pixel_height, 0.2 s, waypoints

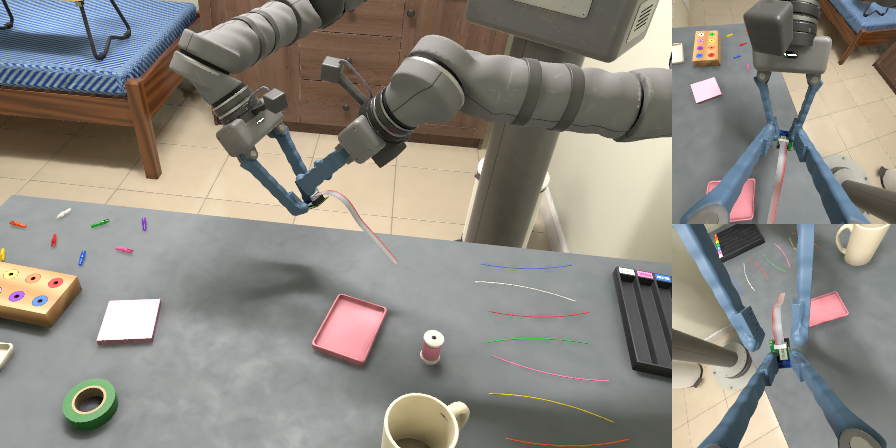R -35 510 684, 57 79 -23, -48 9 -87, 19. L -14 450 666, -54 77 34, 53 0 85, 30. Camera 629, 2 63 78, 100 -3 0

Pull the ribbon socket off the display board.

R303199120499500499481 L314176171500500500500
